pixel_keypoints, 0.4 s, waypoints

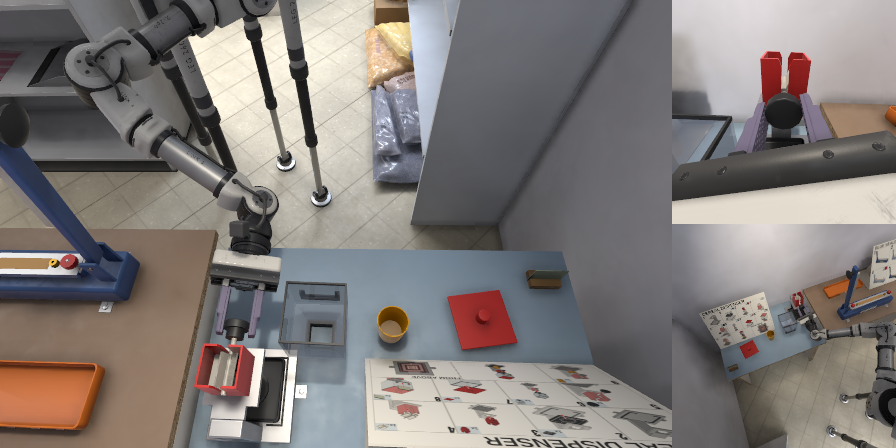R -156 163 618, -5 86 -51, -97 -15 -16, 38. Base. Camera 1525, -5 -51 -86

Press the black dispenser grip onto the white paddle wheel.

R413550500431658505370648495 B500500500
